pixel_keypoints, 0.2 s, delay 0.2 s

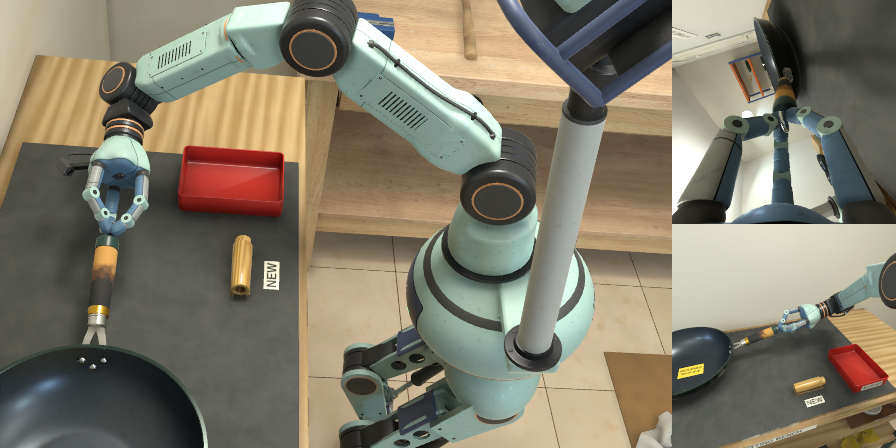R -332 7 1282, 0 88 -48, 61 38 70, 1, tips 0 -6 143, 9 5 147, -9 1 145. Base. Camera 1102, 13 -69 -72

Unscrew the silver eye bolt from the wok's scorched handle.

R287405501278499495277514507t500513492i472485479m523491484 B500500500
